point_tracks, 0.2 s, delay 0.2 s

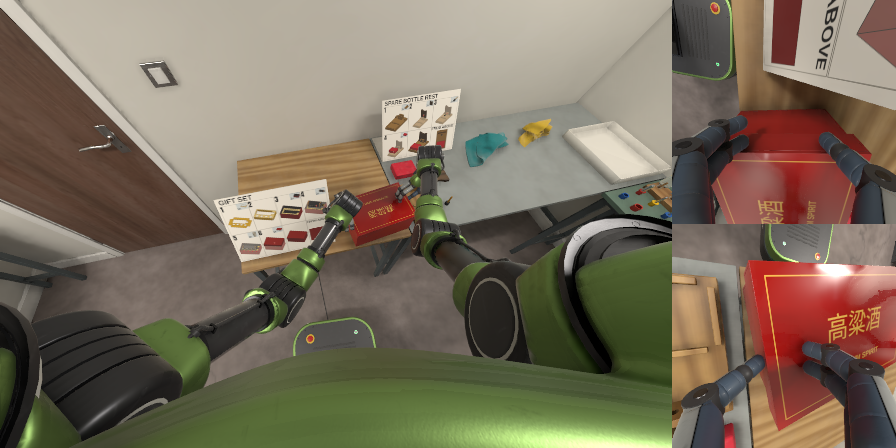R 298 -114 984, -38 57 73, -86 8 -51, 40, tips 0 -29 145, 12 28 146, -12 28 147. L 42 -23 952, 10 44 89, -23 -86 46, 77, tips 0 47 145, 12 -47 147, -12 -46 147. Base. Camera 1728, 0 -47 -88
0: (421.6, 177.2, 0.897)
1: (408.1, 196.8, 1.000)
2: (398.5, 197.1, 0.969)
3: (0.000, -0.029, 0.145)
4: (0.012, 0.028, 0.146)
5: (-0.012, 0.028, 0.147)
10: (343.1, 202.6, 0.845)
11: (342.2, 208.0, 0.974)
12: (348.1, 227.5, 0.929)
13: (0.000, 0.047, 0.145)
14: (0.012, -0.047, 0.147)
15: (-0.012, -0.046, 0.147)
base: (0.000, 0.000, 0.000)

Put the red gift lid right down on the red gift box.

0: (420.6, 177.9, 0.905)
1: (406.0, 197.7, 1.002)
2: (398.9, 197.7, 0.979)
3: (0.000, -0.021, 0.144)
5: (-0.012, 0.028, 0.146)
10: (343.9, 201.8, 0.848)
11: (342.9, 207.7, 0.977)
12: (348.7, 227.3, 0.930)
13: (0.000, 0.049, 0.145)
14: (0.012, -0.048, 0.147)
15: (-0.012, -0.047, 0.147)
